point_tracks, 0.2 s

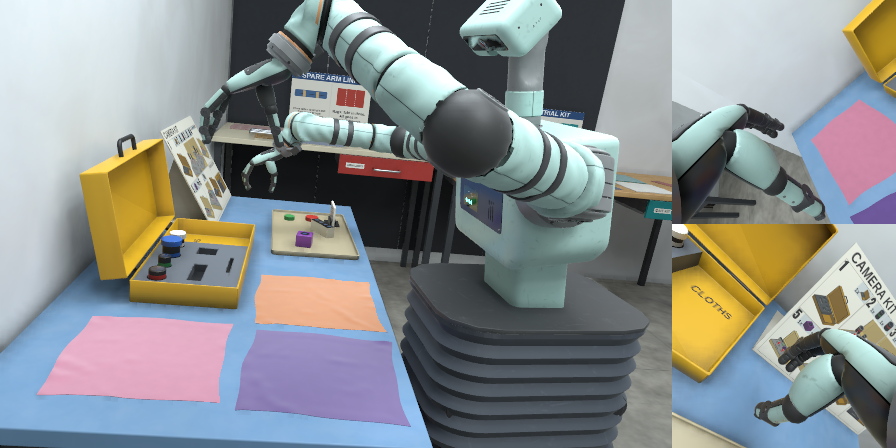R -209 -101 1543, -12 96 27, -99 -12 1, 50, tips 13 8 104, 18 71 105, 4 71 105. L -129 -121 791, -10 96 28, 98 5 19, 81, tips 13 10 103, 18 -89 104, 3 -90 105. Base. Camera 488, 11 -96 -28
0: (262.3, 142.7, 1.511)
1: (271.3, 187.8, 1.542)
2: (246.1, 184.7, 1.543)
3: (0.013, 0.008, 0.104)
4: (0.018, 0.071, 0.105)
5: (0.004, 0.071, 0.105)
10: (248.0, 48.0, 0.758)
11: (278.6, 139.8, 0.801)
12: (206.1, 134.0, 0.781)
13: (0.013, 0.010, 0.103)
14: (0.018, -0.089, 0.104)
15: (0.003, -0.090, 0.105)
base: (0.000, 0.000, 0.000)

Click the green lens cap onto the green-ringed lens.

0: (269.6, 141.3, 1.548)
1: (278.6, 185.4, 1.579)
2: (254.2, 182.3, 1.583)
10: (248.0, 48.0, 0.758)
11: (278.4, 139.9, 0.801)
12: (205.9, 134.1, 0.781)
